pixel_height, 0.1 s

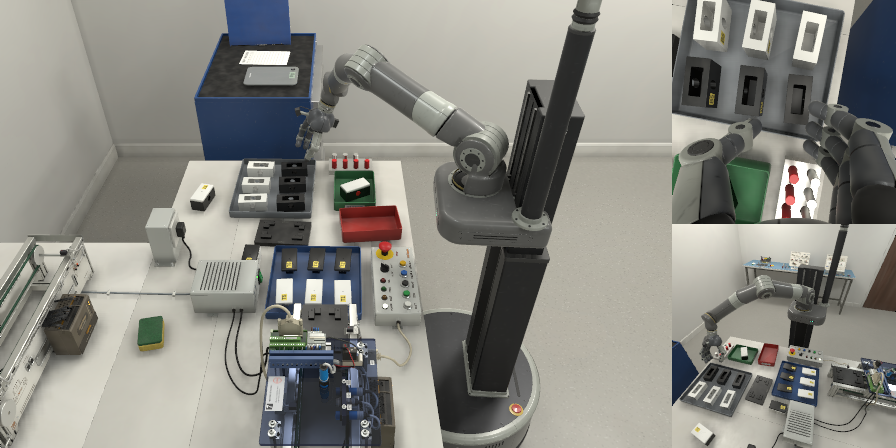R -110 1130 1802, -39 92 -7, -12 2 99, 59, tips 0 -43 176, 30 40 178, 0 40 178, -30 40 178. Base. Camera 1256, 0 64 77, 100 0 0

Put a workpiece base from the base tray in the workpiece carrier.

R300146126502506498499t500500500i500500500m500500500r500500500 B500500500
